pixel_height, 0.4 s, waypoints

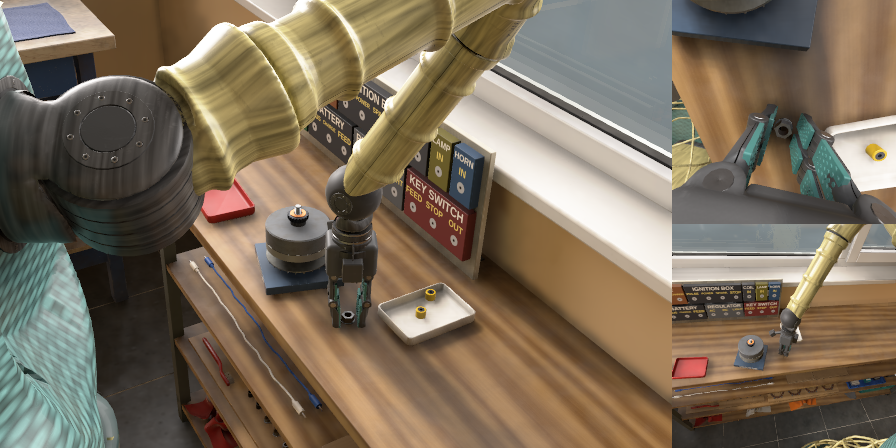R 43 877 1073, 0 100 0, 100 0 4, 29. Base. Camera 898, 1 55 84, 100 -2 0

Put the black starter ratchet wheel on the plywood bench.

R345261114500500500500 B500500500
